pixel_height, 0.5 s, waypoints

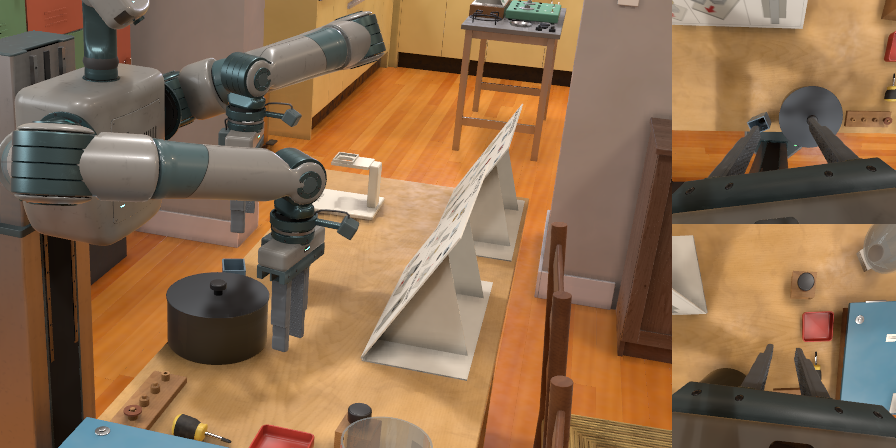R -31 695 1256, 0 100 0, -43 0 -90, 40. L -131 626 1567, 0 100 -1, -9 -1 -100, 90. Base. Camera 846, 2 37 93, 100 -6 0

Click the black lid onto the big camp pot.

R287335151500500500500 L248207227501500500500 B500500500
